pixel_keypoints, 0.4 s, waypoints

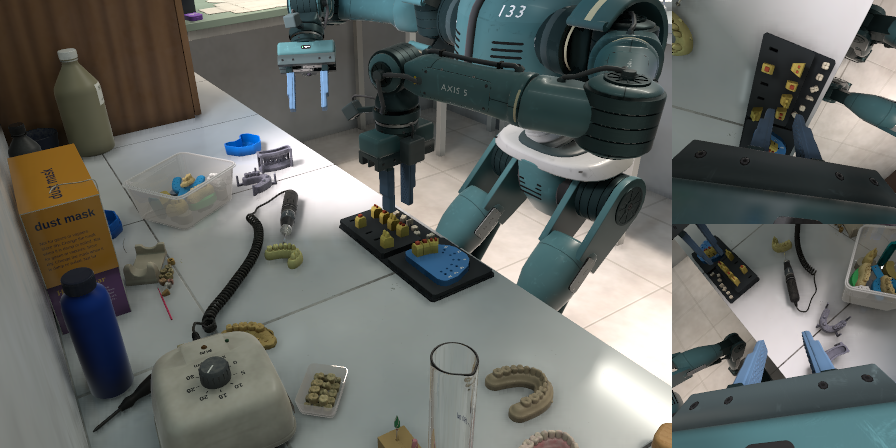R -53 -232 1171, 4 99 -17, -100 4 4, 50. L 97 -38 952, 6 87 49, 81 -34 48, 27. Base. Camera 515, -6 -87 -49

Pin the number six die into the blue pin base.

R470234500 L556366514570465511545478515
